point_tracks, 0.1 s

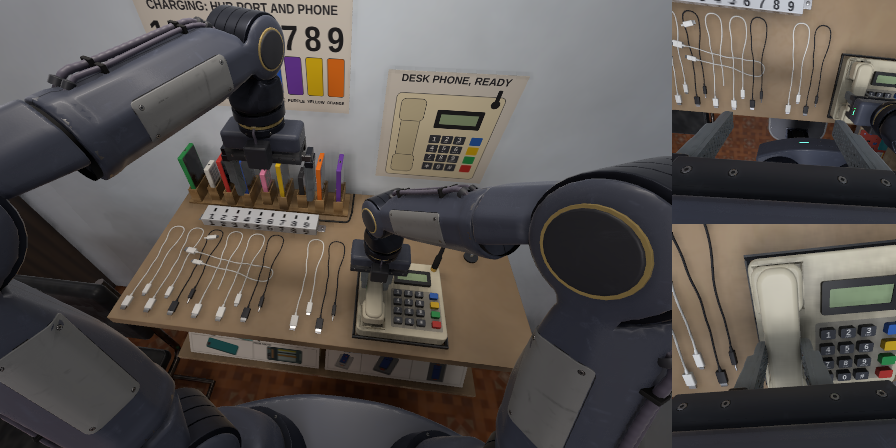R 85 129 655, 0 66 75, 99 9 -8, 35. L -103 -59 511, 0 66 75, 99 9 -8, 110. Base. Camera 1512, 0 -66 -75
0: (380.3, 249.4, 0.565)
1: (361.4, 280.5, 0.658)
2: (386.7, 283.2, 0.653)
10: (261.4, 124.8, 0.421)
11: (312.0, 191.7, 0.506)
12: (237.4, 185.7, 0.516)
base: (0.000, 0.000, 0.000)

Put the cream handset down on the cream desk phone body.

0: (379.9, 251.5, 0.570)
1: (363.4, 282.2, 0.662)
2: (383.9, 284.5, 0.658)
10: (261.5, 124.8, 0.421)
11: (312.0, 191.7, 0.506)
12: (237.5, 185.7, 0.516)
